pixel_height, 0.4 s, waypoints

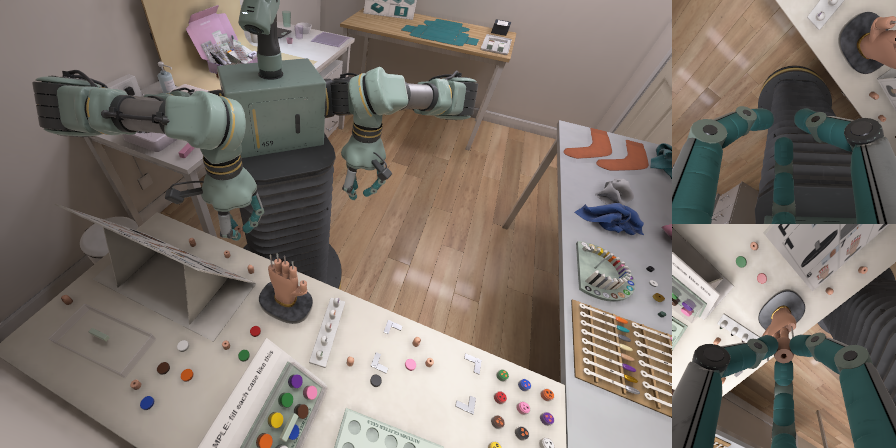R -168 508 448, -1 100 0, 13 0 99, 13, tips 0 -15 146, 13 7 146, -13 7 146. L 82 522 596, 0 100 0, -59 0 -81, 23, tips 0 20 146, 17 -10 146, -17 -10 146. Base. Camera 844, 4 73 68, 100 -6 0

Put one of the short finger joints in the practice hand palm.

R267239258501482500487t500507497i493496496m508494495 L358189322500500500499t500500500i500501500m500500500 B500500500
